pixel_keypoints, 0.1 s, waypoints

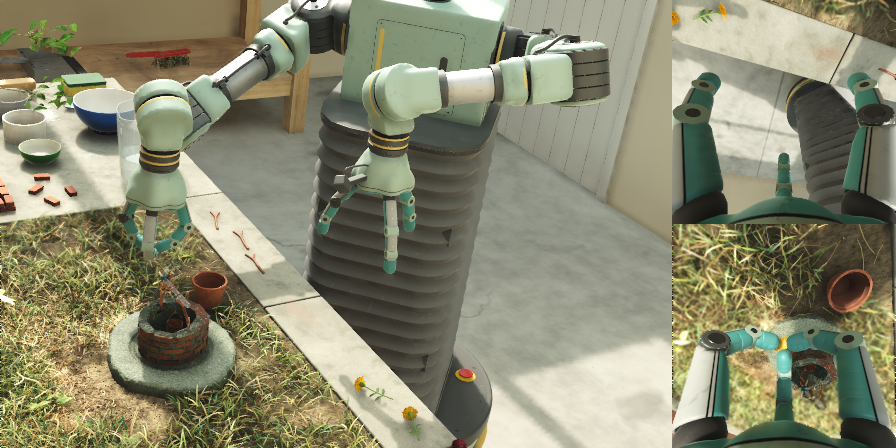R -287 45 1576, -15 89 43, 86 33 -39, 11, tips 0 -15 132, 11 6 131, -12 7 132. L 59 21 1558, -11 88 46, -96 -22 18, 142, tips 0 82 147, 71 -41 147, -71 -41 147. Camera 904, 11 -88 -46

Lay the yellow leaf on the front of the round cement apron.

R360429496350528498364536499t500501500i500500500m501498499 L547414500
